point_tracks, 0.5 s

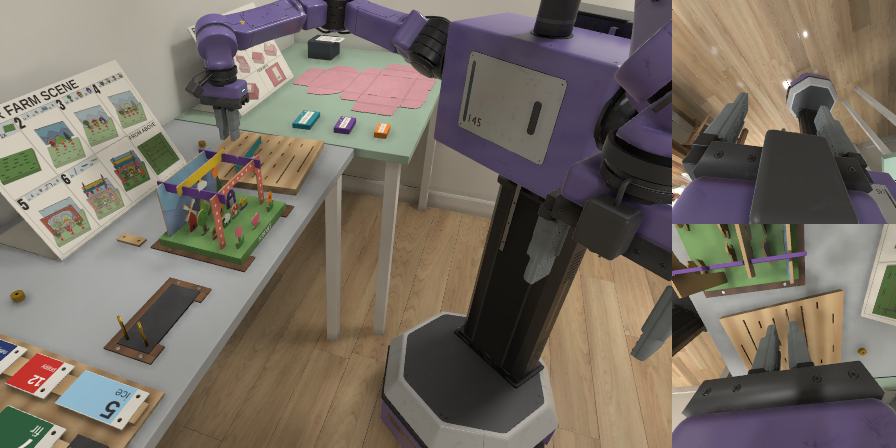R -246 -209 1040, -1 81 59, -96 -17 21, 16. L 224 68 396, 0 80 59, -55 -50 67, 94. Base. Camera 595, 0 -81 -59
0: (221.3, 81.0, 0.969)
1: (235.8, 133.5, 1.036)
2: (221.6, 131.6, 1.044)
10: (645.2, 183.2, 0.325)
11: (534.4, 263.9, 0.435)
12: (655.6, 344.2, 0.358)
base: (0.000, 0.000, 0.000)

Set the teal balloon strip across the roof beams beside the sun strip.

0: (240.3, 93.4, 1.080)
1: (252.7, 140.0, 1.148)
2: (239.6, 138.5, 1.154)
10: (645.3, 183.0, 0.325)
11: (534.6, 263.9, 0.435)
12: (655.8, 344.0, 0.358)
